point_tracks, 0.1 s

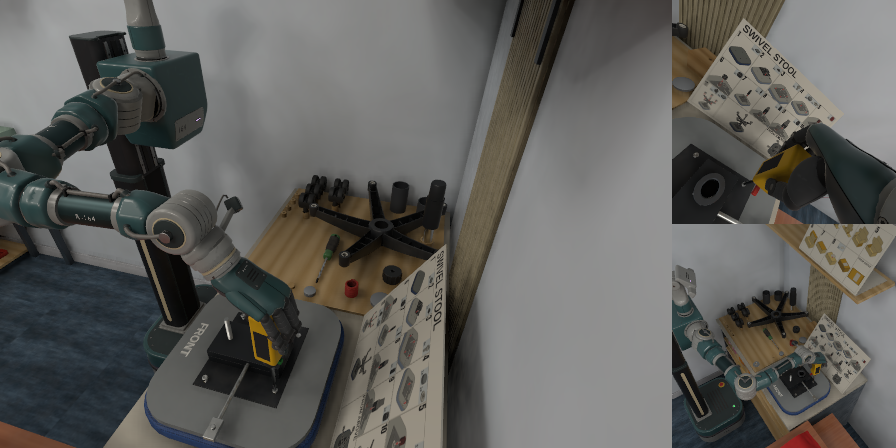R -108 169 595, -3 84 54, 97 16 -20, 35, tips 22 22 124, 21 73 125, 4 72 125, -13 69 121, -28 87 110. Base. Camera 1429, 2 -82 -57
0: (262.7, 269.9, 0.530)
1: (253.1, 323.4, 0.601)
2: (284.6, 330.6, 0.590)
3: (0.022, 0.022, 0.124)
4: (0.021, 0.073, 0.125)
5: (0.004, 0.072, 0.125)
6: (-0.013, 0.069, 0.121)
7: (-0.028, 0.087, 0.110)
base: (0.000, 0.000, 0.000)

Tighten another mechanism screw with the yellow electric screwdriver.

0: (262.4, 272.7, 0.533)
1: (256.5, 326.5, 0.601)
2: (279.6, 331.9, 0.594)
3: (0.021, 0.059, 0.109)
4: (0.021, 0.049, 0.118)
5: (0.004, 0.060, 0.122)
6: (-0.012, 0.065, 0.120)
7: (-0.028, 0.088, 0.110)
